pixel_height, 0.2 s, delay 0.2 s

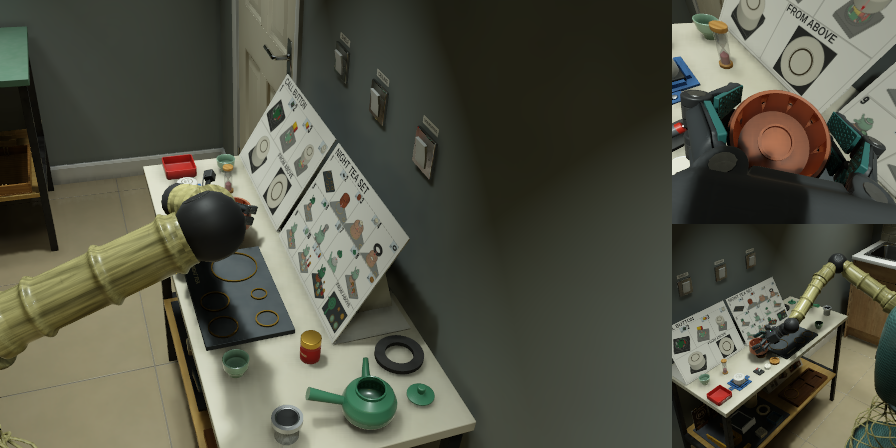R -190 1015 1505, 44 53 73, 85 0 -52, 102. Base. Camera 1099, 4 57 82, 100 -7 0

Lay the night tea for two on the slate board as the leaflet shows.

R236228089499510501491 B500500500
